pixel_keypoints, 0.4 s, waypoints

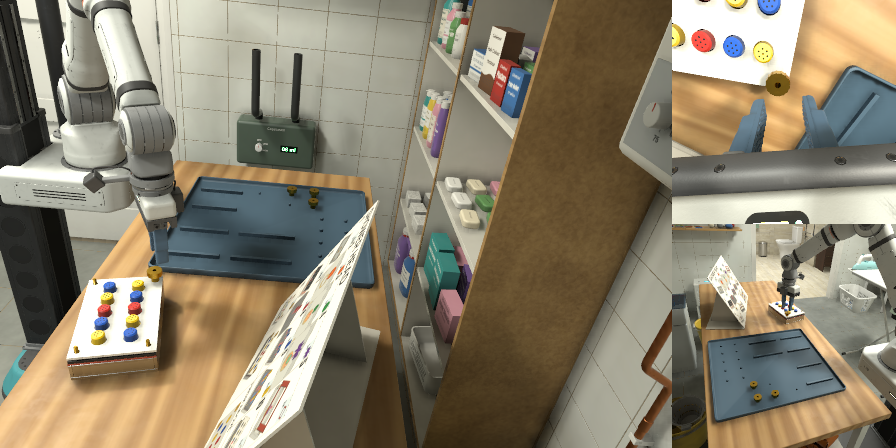R -314 46 872, -10 86 50, -49 -48 73, 34. Base. Camera 614, 10 -86 -50

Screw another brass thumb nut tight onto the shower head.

R362410577374504581354489562
